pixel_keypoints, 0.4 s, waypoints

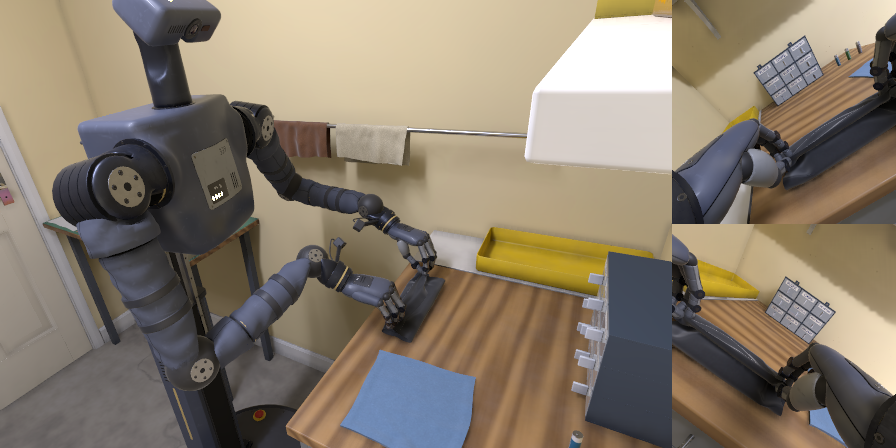R 129 208 909, 46 81 36, 82 -24 -51, 0, tips 16 45 123, 22 57 126, 4 56 124, -13 51 122, -28 53 110. L 226 123 1063, 31 94 13, -74 16 66, 0, tips 16 -48 121, 22 -60 125, 5 -57 124, -12 -54 122, -27 -56 109. Base. Camera 768, -8 -89 -44

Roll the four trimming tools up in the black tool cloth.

R533574500t499502499i499493498m500499500r500502500l500501500 L570504500t502488495i498512496m500504498r500500500l500500500 B500500500
